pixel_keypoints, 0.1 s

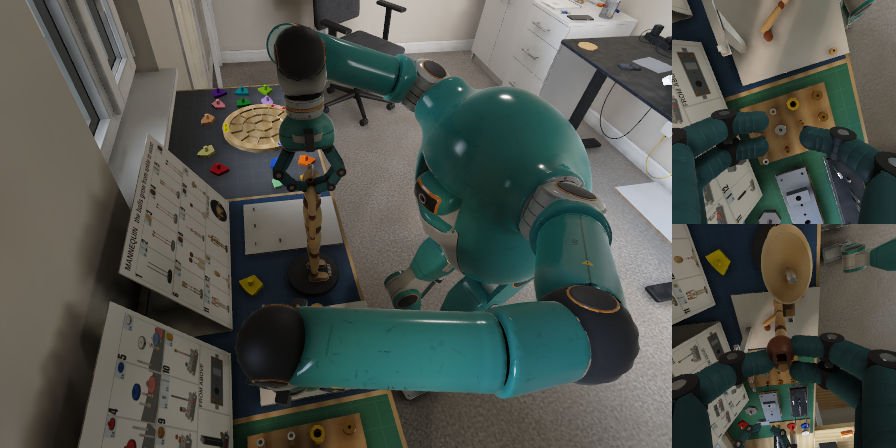R -43 -62 697, 3 77 64, 99 -12 10, 10, tips 0 -16 129, 12 12 131, -12 11 131. L -53 228 562, 2 50 87, 99 13 -9, 23, tips 0 21 129, 12 -19 130, -12 -19 131. Base. Camera 822, 4 -68 -73

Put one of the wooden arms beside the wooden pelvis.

R475358520474448518484446517t500511494i500491495m500489493 L453709500476734501451728500t500500500i500500500m500499500 B500500500
